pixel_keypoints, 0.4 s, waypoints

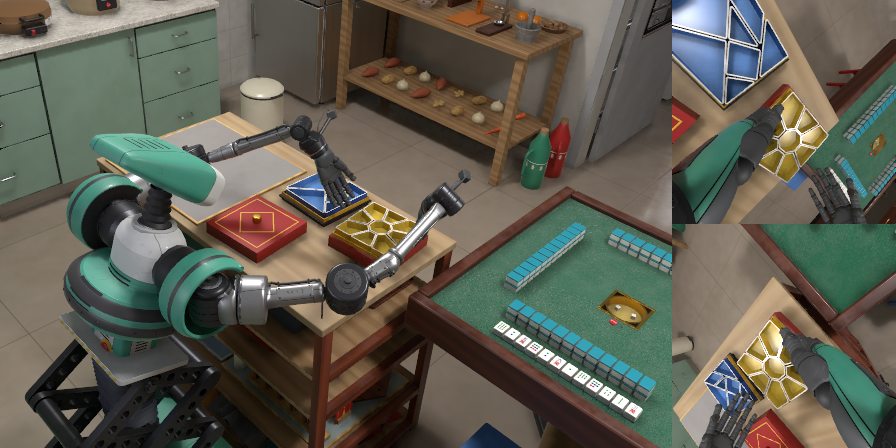R 177 -39 1807, -68 -24 69, 37 71 60, 30, tips 60 101 76, 26 141 100, 5 151 105, -17 144 99, -39 118 91. L 62 -106 1881, 78 57 -26, 5 -48 -88, 29, tips 54 -105 75, 27 -143 97, 5 -153 102, -18 -145 97, -40 -123 85. Base. Camera 1194, 6 -81 -58

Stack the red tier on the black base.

R598492509561468509566485507t495503499i500500499m500502497r500501498l499503496 L488406504522433502521450506t502501500i500500500m500500500r500500500l501501501 B500500500
